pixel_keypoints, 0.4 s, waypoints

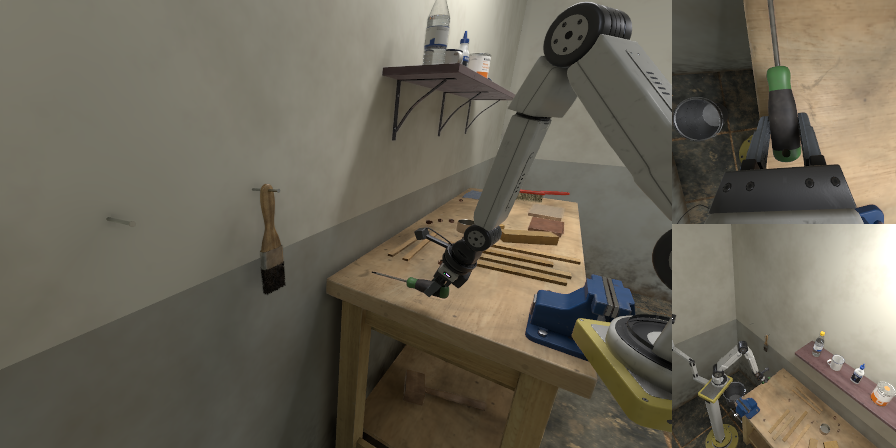R 231 149 764, -33 67 66, 56 -43 71, 31. Camera 440, 3 -95 -32

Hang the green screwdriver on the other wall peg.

R625538496594588511597581482
